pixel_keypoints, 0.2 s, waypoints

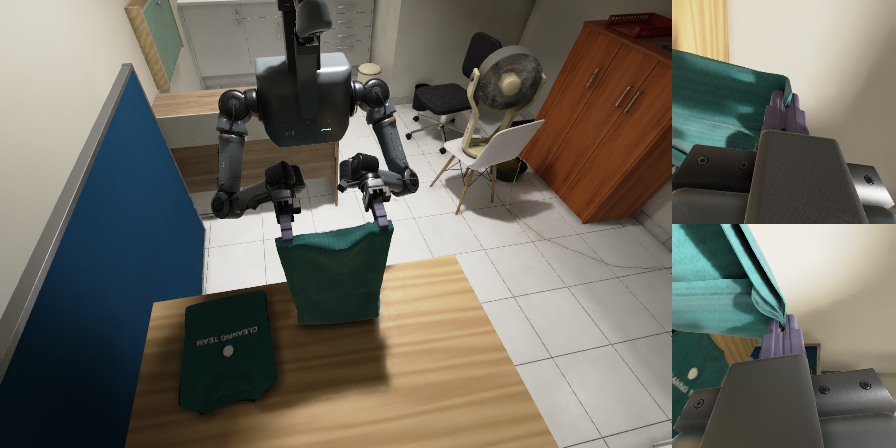R -126 37 842, 18 85 -49, 5 -50 -86, 4. L 127 2 878, 19 85 -48, 5 -50 -86, 5. Base. Camera 1838, 1 -67 -75

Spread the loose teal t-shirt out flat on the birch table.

R445453479450513473450507481 L536437479547488482545493474 B500500500
